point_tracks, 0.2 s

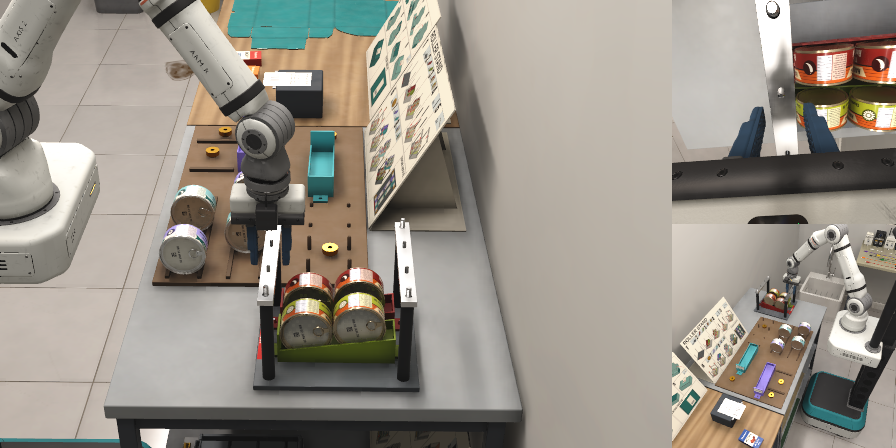R -104 50 1540, -1 83 55, 100 1 -1, 38. Base. Camera 1044, 1 -84 -54
0: (266.7, 189.9, 1.474)
1: (250.8, 254.6, 1.540)
2: (287.8, 255.0, 1.540)
base: (0.000, 0.000, 0.000)

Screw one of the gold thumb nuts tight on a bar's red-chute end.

0: (266.7, 186.5, 1.471)
1: (250.8, 251.6, 1.538)
2: (287.9, 251.9, 1.537)
